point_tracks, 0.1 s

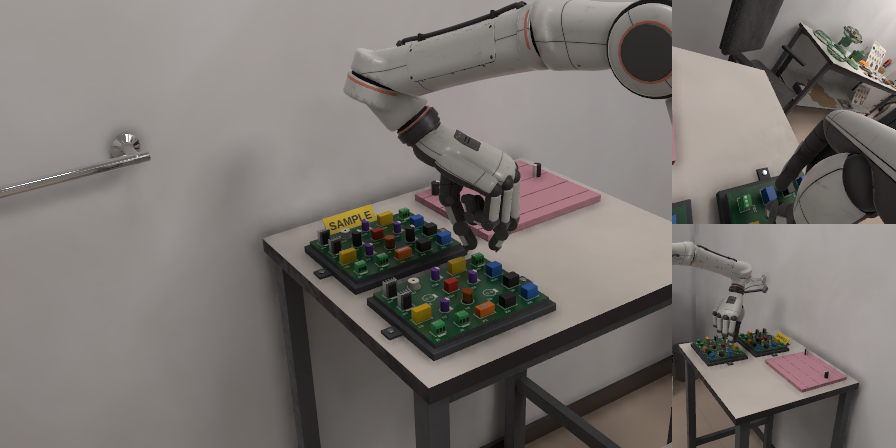R 221 22 1218, 11 90 43, 96 3 -30, 4, tips 21 48 176, 22 85 178, 9 63 101, -14 58 90, -31 56 80. Base. Camera 654, -8 -89 -44
0: (479.0, 164.0, 1.167)
1: (473.5, 237.6, 1.222)
2: (489.8, 238.1, 1.215)
3: (0.021, 0.048, 0.176)
4: (0.022, 0.085, 0.178)
5: (0.009, 0.063, 0.101)
6: (-0.014, 0.058, 0.090)
7: (-0.031, 0.056, 0.080)
base: (0.000, 0.000, 0.000)

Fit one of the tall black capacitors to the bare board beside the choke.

0: (500.9, 152.7, 1.198)
1: (495.5, 225.4, 1.252)
2: (510.8, 223.6, 1.251)
5: (0.009, 0.063, 0.104)
6: (-0.014, 0.058, 0.092)
7: (-0.031, 0.056, 0.082)
